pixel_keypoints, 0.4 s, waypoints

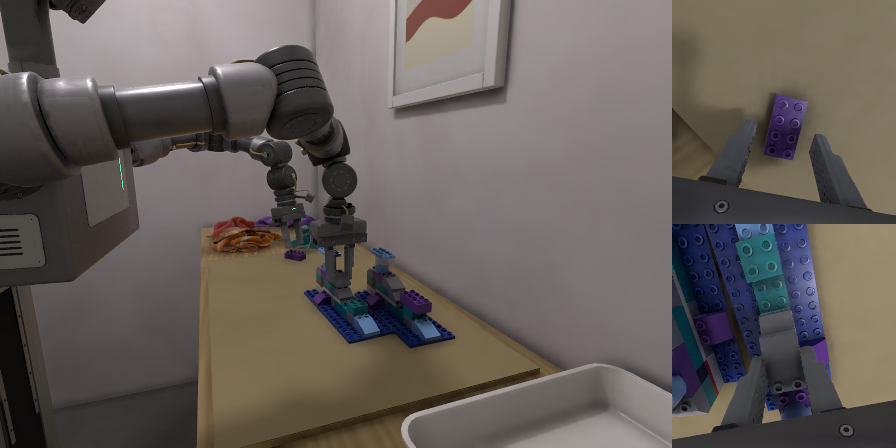R 8 111 800, 1 98 20, -92 9 -39, 31. L -134 59 1171, 18 98 9, -54 17 -83, 49. Base. Camera 361, -1 -98 -20

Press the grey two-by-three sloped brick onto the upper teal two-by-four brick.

R502494500507574493498576508 L451473501451532501464525501 B500500500
